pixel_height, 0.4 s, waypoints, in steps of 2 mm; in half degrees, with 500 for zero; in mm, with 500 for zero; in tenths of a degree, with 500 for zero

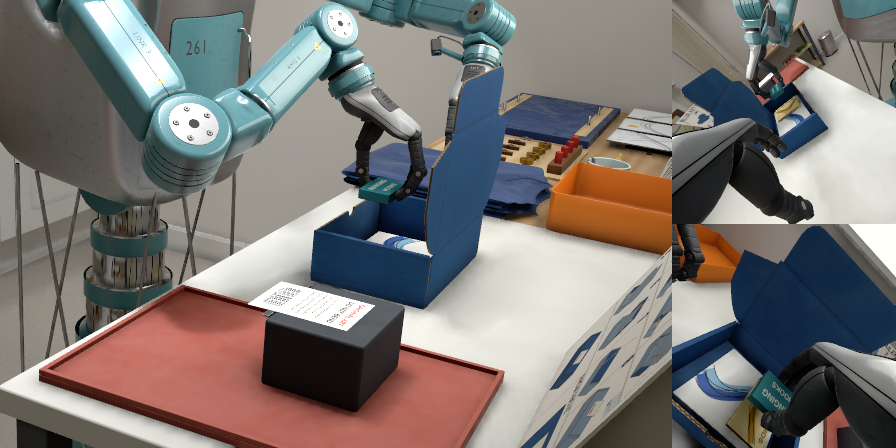R 103 353 1224, 0 100 0, 92 0 -40, 39, tips 15 15 124, 21 69 126, 4 70 125. L 230 349 1465, 0 100 0, 25 0 97, 75, tips 15 -2 124, 21 -91 125, 4 -92 125. Base. Camera 1281, 3 32 95, 100 -9 0

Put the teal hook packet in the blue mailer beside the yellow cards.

R409187456501502500485t501520497i499488497m500493498 L456147466500500500499t500500500i500500500m500500500 B500500500
